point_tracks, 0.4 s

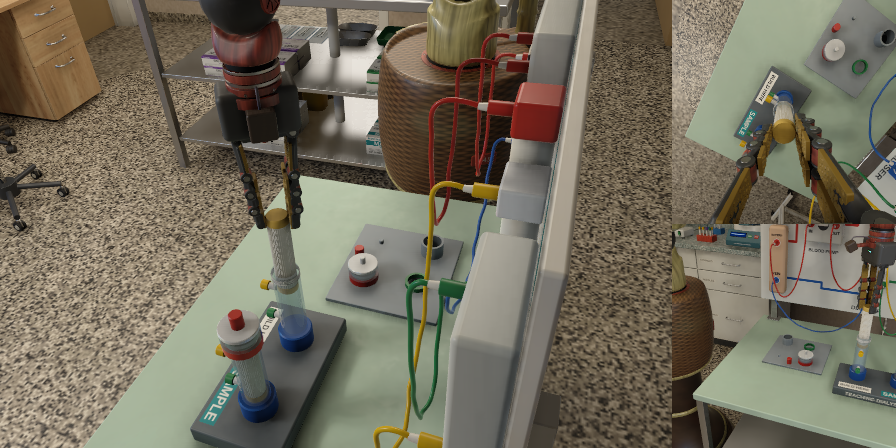R -80 -19 753, 7 79 61, 97 -19 13, 30. Base. Camera 734, -8 -78 -62
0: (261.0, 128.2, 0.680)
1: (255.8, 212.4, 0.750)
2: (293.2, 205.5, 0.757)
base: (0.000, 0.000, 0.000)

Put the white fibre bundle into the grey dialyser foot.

0: (268.8, 175.6, 0.720)
1: (265.0, 250.8, 0.791)
2: (297.2, 244.5, 0.797)
